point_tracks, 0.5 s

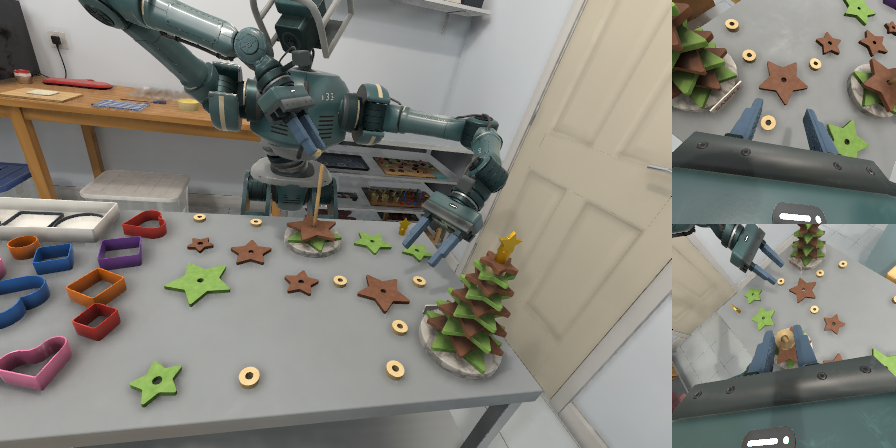R -43 -154 614, 53 83 15, -40 41 -82, 26. L 171 54 621, -67 74 -6, -59 -48 65, 57. Base. Camera 1205, 15 -85 -50
0: (279.8, 91.3, 0.596)
1: (318.6, 143.2, 0.633)
2: (308.0, 147.8, 0.595)
10: (458.4, 206.2, 0.628)
11: (405.7, 240.1, 0.647)
12: (435.1, 260.8, 0.596)
base: (0.000, 0.000, 0.000)

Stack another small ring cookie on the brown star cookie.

0: (287.3, 96.5, 0.601)
1: (325.4, 147.6, 0.635)
2: (315.6, 152.1, 0.600)
10: (465.0, 222.1, 0.629)
11: (412.9, 255.7, 0.648)
12: (438.9, 275.5, 0.601)
